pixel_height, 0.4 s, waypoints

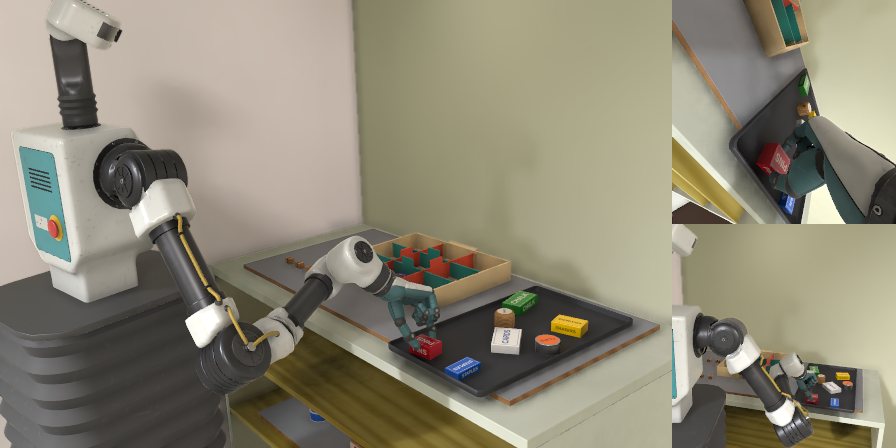R 136 638 1306, 34 87 -35, 72 0 70, 20, tips 15 22 124, 15 70 125, 7 43 71, -10 40 63, -21 39 57. Base. Camera 689, -2 29 96, 100 6 0

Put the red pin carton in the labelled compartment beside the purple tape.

R417302116500490500485t501513497i502488497m500500496r500500496l500500497
